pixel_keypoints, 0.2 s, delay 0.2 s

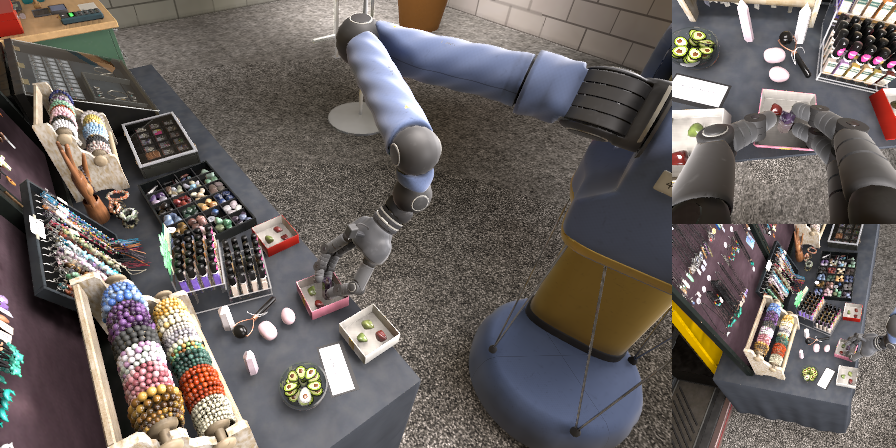R -13 129 865, -62 72 31, -45 -65 61, 20, tips 0 -21 177, 15 20 178, -15 22 179. Camera 1486, 0 -72 -69

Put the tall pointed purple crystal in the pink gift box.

R528529500499601494487573506t500492500i500509500m500506499
